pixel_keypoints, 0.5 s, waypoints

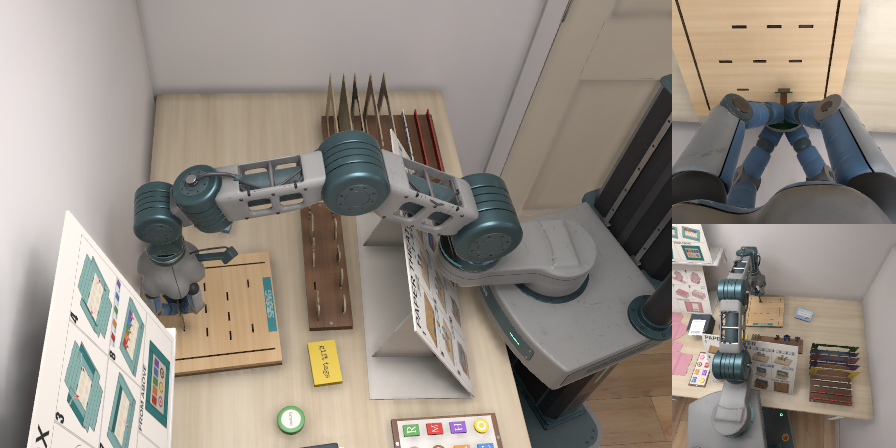R -277 138 1248, -6 59 81, -59 63 -51, 4, tips 0 -11 156, 11 0 157, 0 12 157, -12 0 156. Base. Camera 2017, 7 -59 -80

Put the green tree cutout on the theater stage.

R335564506346613504339624506t500513493i479500486m500479486r519500489 B500500500
